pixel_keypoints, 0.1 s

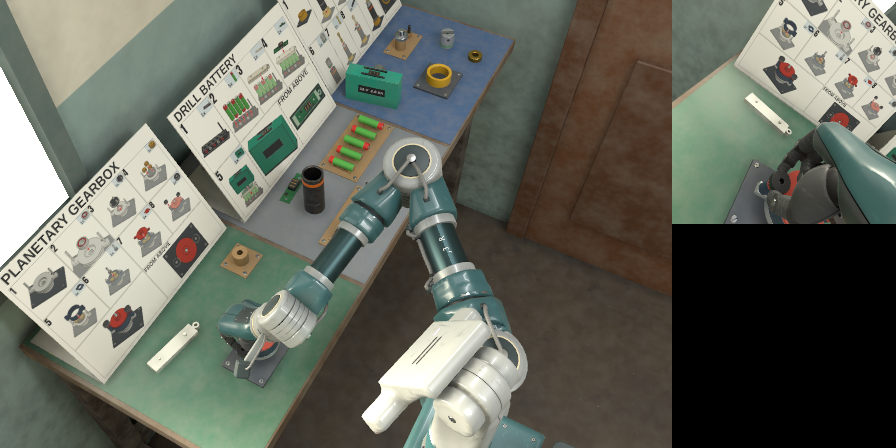R -173 232 1292, 0 59 81, -85 -43 32, 10, tips 15 29 124, 16 64 125, 7 43 68, -9 40 60, -21 39 55. Base. Camera 1265, -2 -59 -81

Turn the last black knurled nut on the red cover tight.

R399639500409692500404679500t502515495i502483494m500500497r500501497l500501498 B500500500
